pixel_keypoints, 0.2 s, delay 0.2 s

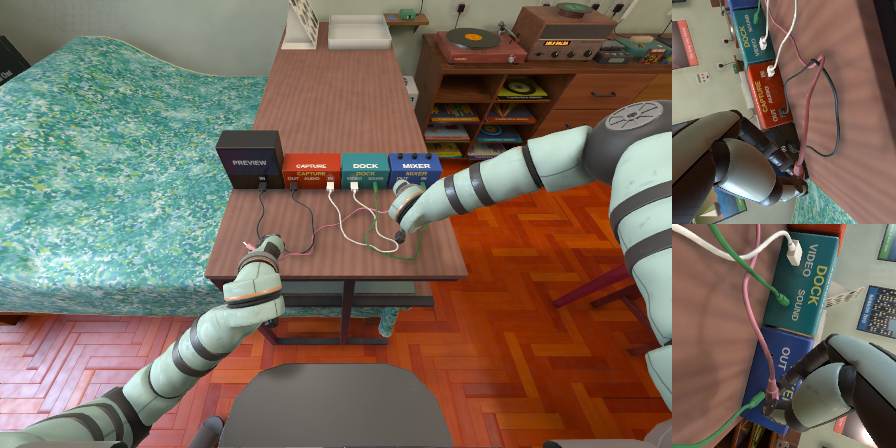R 210 -76 678, 67 5 74, -51 -70 51, 1, tips 13 29 104, 13 49 106, 5 37 56. L -169 53 548, -65 3 76, -55 67 -50, 2, tips 12 -27 106, 14 -45 106, 5 -38 53. Base. Head 0 49. Camera 571, 0 -59 -81

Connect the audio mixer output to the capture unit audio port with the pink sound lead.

R564458483577458514573455505t500509498i501492497m500500499 L462514522442503550448498540t502485496i501509497m500500500 B500500500
